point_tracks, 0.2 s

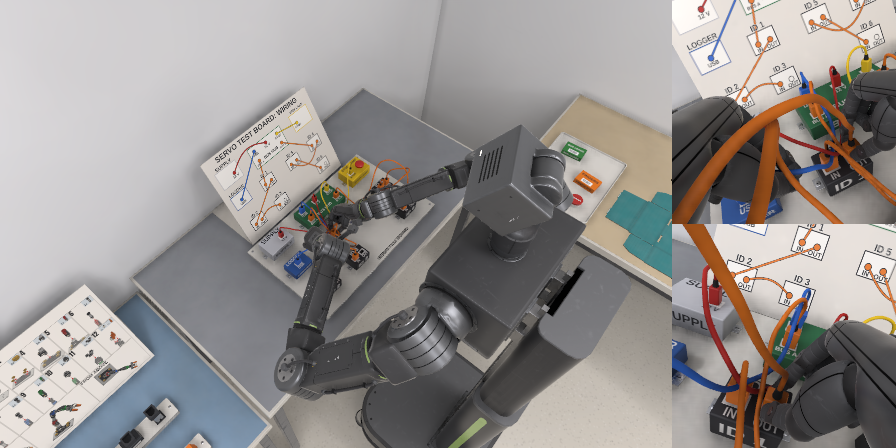R -6 18 1450, -33 73 60, -69 -62 38, 2, tips 13 28 104, 14 48 105, 6 37 55, -9 35 48, -18 34 44. L -30 50 1356, 26 27 93, 75 54 -37, 0, tips 10 -36 104, 16 -41 105, 6 -38 55, -9 -35 49, -18 -35 44. Base. Camera 2067, -2 -55 -84
0: (346.8, 198.4, 1.378)
1: (335.5, 231.2, 1.446)
2: (330.6, 226.7, 1.454)
3: (0.013, 0.028, 0.104)
4: (0.014, 0.048, 0.105)
5: (0.006, 0.037, 0.055)
6: (-0.009, 0.035, 0.048)
7: (-0.018, 0.034, 0.044)
10: (311.3, 229.7, 1.245)
11: (327.0, 242.9, 1.353)
12: (321.7, 238.9, 1.360)
13: (0.010, -0.036, 0.104)
14: (0.016, -0.041, 0.105)
15: (0.006, -0.038, 0.055)
16: (-0.009, -0.035, 0.049)
17: (-0.018, -0.035, 0.044)
base: (0.000, 0.000, 0.000)

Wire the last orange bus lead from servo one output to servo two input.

0: (347.4, 197.2, 1.378)
1: (338.0, 231.7, 1.442)
2: (329.4, 223.9, 1.457)
3: (0.012, 0.017, 0.104)
4: (0.012, 0.061, 0.105)
5: (0.006, 0.037, 0.059)
6: (-0.009, 0.035, 0.052)
7: (-0.018, 0.033, 0.047)
10: (311.4, 232.2, 1.265)
11: (329.6, 247.1, 1.368)
12: (318.8, 239.1, 1.383)
13: (0.013, -0.015, 0.104)
14: (0.013, -0.064, 0.105)
15: (0.006, -0.037, 0.061)
16: (-0.009, -0.034, 0.052)
17: (-0.017, -0.033, 0.049)
